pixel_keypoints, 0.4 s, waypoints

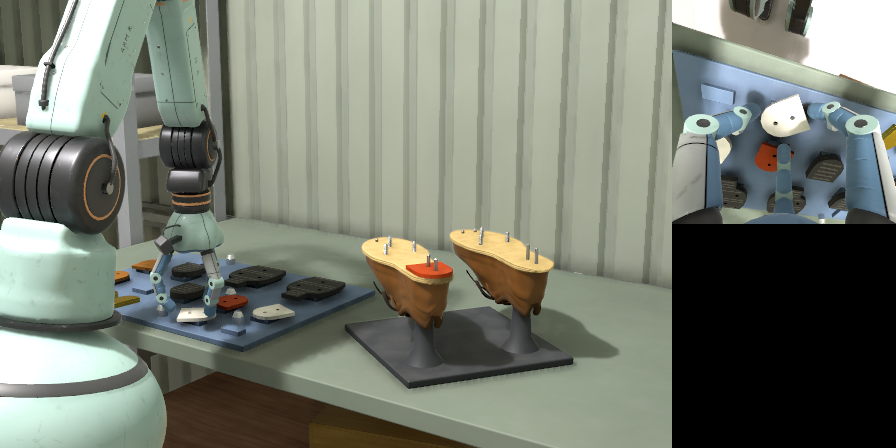R -221 123 1564, 1 97 23, -63 -18 75, 62, tips 0 -39 146, 34 20 147, -34 19 147. Base. Camera 1295, -1 -97 -23

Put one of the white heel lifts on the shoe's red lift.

R357517502374635504348618501t500500500i500500500m500500500 B500500500
